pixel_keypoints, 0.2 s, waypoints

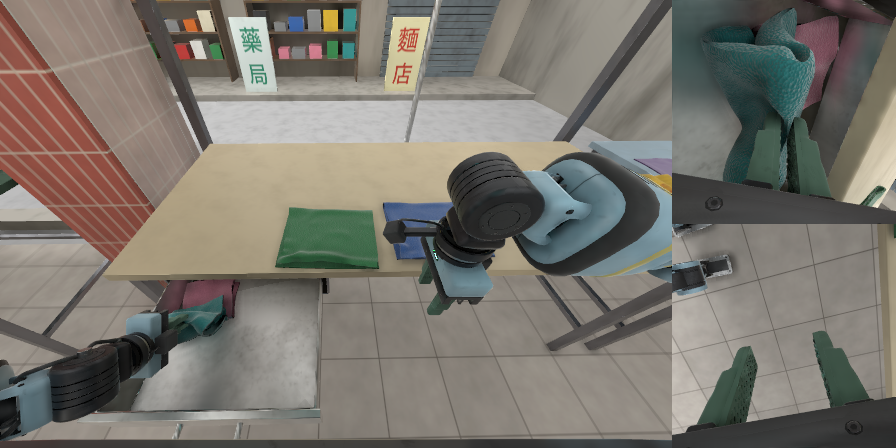R 161 117 387, 0 70 71, 1 -71 70, 46. L -369 233 542, -1 1 100, -1 -100 1, 8. Base. Head 0 45. Camera 1318, 0 -71 -71

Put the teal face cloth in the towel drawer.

L304682505347645505346659500 E499500
